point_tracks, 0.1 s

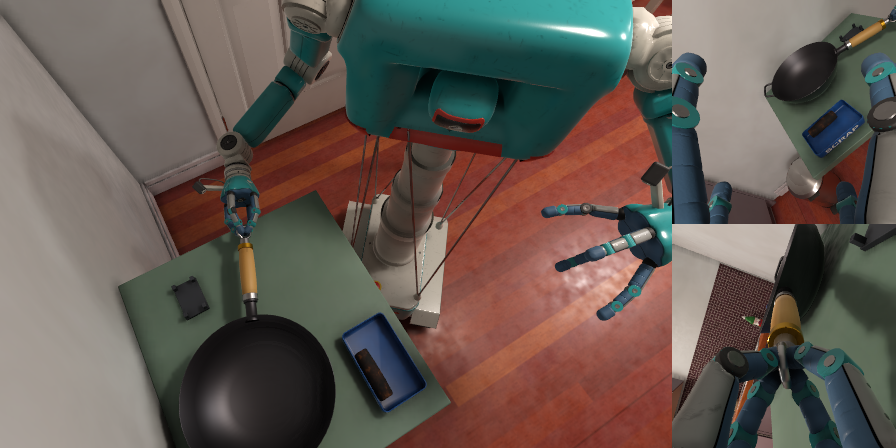R -201 14 890, 19 89 -42, 40 32 86, 0, tips 0 -8 122, 8 0 123, 0 6 122, -8 0 122. L 321 49 546, -90 40 17, -34 -90 28, 126, tips 0 73 123, 73 0 123, 0 -73 123, -73 0 123. Camera 881, 1 -43 -90
0: (237.6, 182.6, 0.941)
1: (239.7, 227.9, 0.881)
2: (245.3, 230.8, 0.899)
3: (0.000, -0.008, 0.122)
4: (0.008, 0.000, 0.123)
5: (0.000, 0.006, 0.122)
6: (-0.008, 0.000, 0.122)
10: (670.0, 223.6, 0.525)
11: (549.3, 210.9, 0.566)
12: (605.1, 312.1, 0.525)
13: (0.000, 0.073, 0.123)
14: (0.073, 0.000, 0.123)
15: (0.000, -0.073, 0.123)
16: (-0.073, 0.000, 0.123)

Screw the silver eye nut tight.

0: (237.2, 183.0, 0.940)
1: (239.3, 228.4, 0.881)
2: (244.9, 231.2, 0.898)
3: (0.000, -0.005, 0.121)
4: (0.004, 0.000, 0.120)
5: (0.000, 0.004, 0.121)
6: (-0.006, 0.000, 0.120)
10: (669.7, 224.0, 0.525)
11: (549.0, 211.2, 0.566)
12: (604.8, 312.5, 0.525)
